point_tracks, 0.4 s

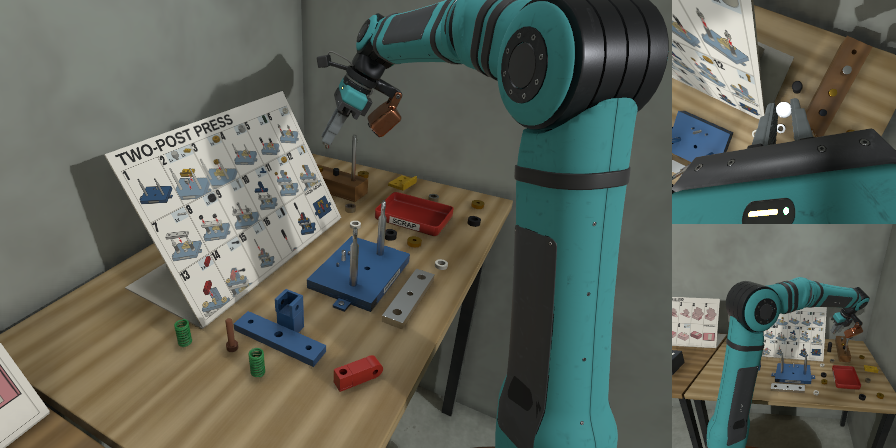R -17 -194 1038, -49 77 42, -7 -51 86, 20. Camera 530, 1 -86 -51
0: (354.8, 86.5, 0.988)
1: (327.9, 138.1, 1.021)
2: (326.8, 131.7, 1.055)

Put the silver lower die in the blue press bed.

0: (373.9, 104.2, 0.875)
1: (341.8, 157.4, 0.927)
2: (343.1, 153.5, 0.944)
